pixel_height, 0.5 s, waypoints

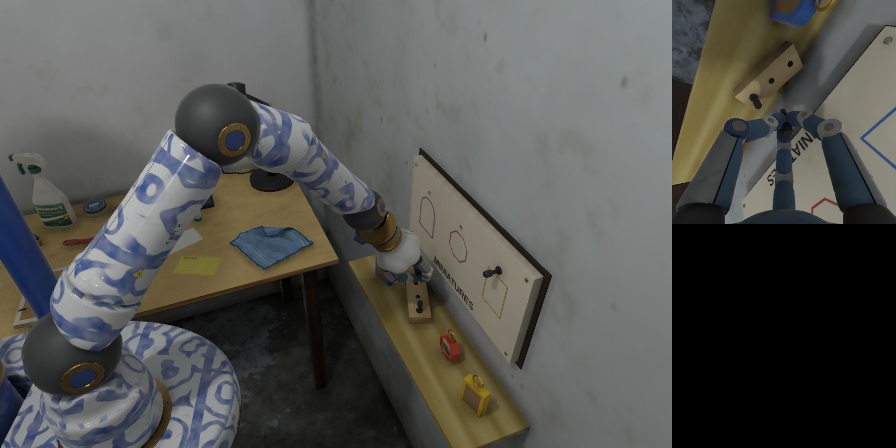R 140 708 725, 45 86 24, 80 -51 32, 0, tips 0 -6 145, 8 6 146, -7 4 146. Base. Camera 820, -3 62 79, 100 4 0

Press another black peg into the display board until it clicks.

R420263161519499462543t500527479i463477461m538480460 B500500500
